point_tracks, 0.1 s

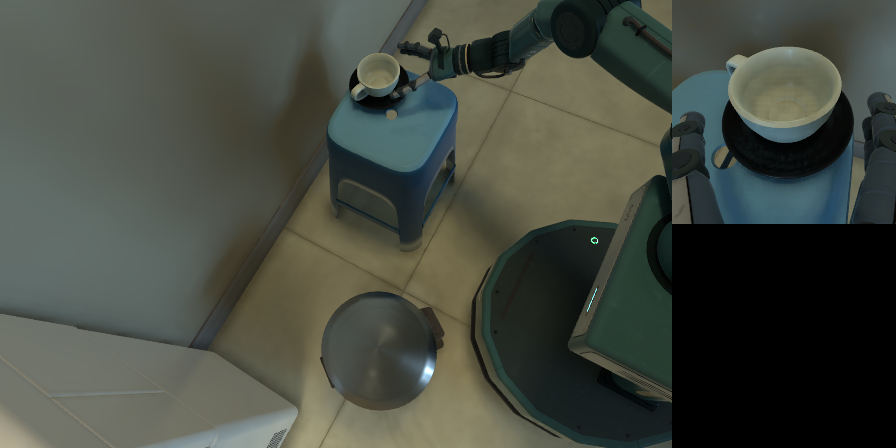R 142 -341 988, -86 -1 50, 19 -93 31, 106, tips 0 -64 122, 10 63 123, -10 63 123. Camera 1357, -12 -33 -93
0: (452.7, 60.4, 0.927)
1: (394.6, 93.5, 0.968)
2: (403.1, 46.9, 1.007)
3: (0.000, -0.064, 0.122)
4: (0.010, 0.063, 0.123)
5: (-0.010, 0.063, 0.123)

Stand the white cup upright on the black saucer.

0: (470.0, 52.2, 0.895)
1: (409.3, 87.0, 0.935)
2: (417.1, 39.2, 0.975)
4: (0.010, 0.062, 0.124)
5: (-0.010, 0.062, 0.124)
